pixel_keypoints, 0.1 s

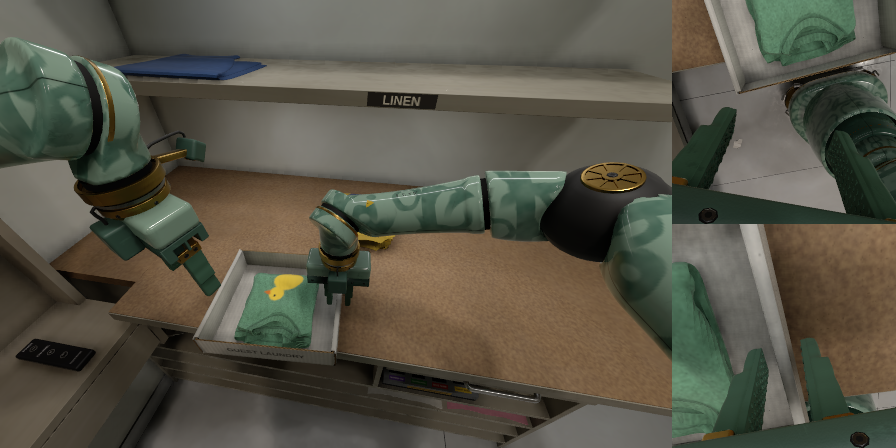R 6 152 535, 0 77 64, 100 5 -7, 26. L -192 63 344, 6 73 68, 84 33 -43, 69. Base. Head 6 40. Camera 516, 0 -76 -65

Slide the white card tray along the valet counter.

R502556520493612517511615517 B500500500
